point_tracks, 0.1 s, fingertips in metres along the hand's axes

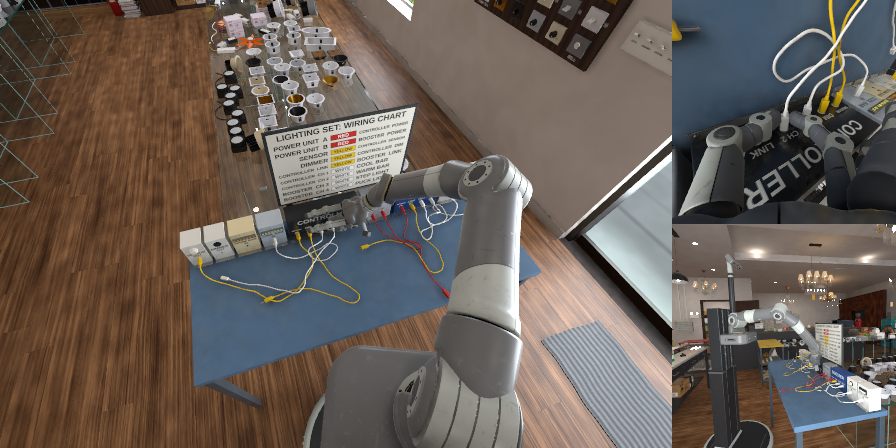R -4 13 1129, -61 45 66, -77 -10 -64, 9, tips 0 -15 175, 30 126 155, 0 17 179, -30 122 160. Base. Head 5 54. Camera 970, 0 -59 -81
0: (354.9, 211.5, 1.050)
1: (337.0, 226.9, 1.138)
2: (331.1, 226.2, 1.120)
3 thumb: (0.000, -0.015, 0.175)
4 index: (0.030, 0.126, 0.155)
5 middle: (0.000, 0.017, 0.179)
6 ring: (-0.030, 0.122, 0.160)
base: (0.000, 0.000, 0.000)
head: (0.089, 0.943)

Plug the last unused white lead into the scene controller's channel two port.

0: (354.9, 211.5, 1.050)
1: (337.4, 227.0, 1.140)
2: (330.6, 226.1, 1.119)
3 thumb: (0.000, -0.018, 0.174)
4 index: (0.030, 0.126, 0.156)
5 middle: (0.000, 0.020, 0.178)
6 ring: (-0.030, 0.121, 0.161)
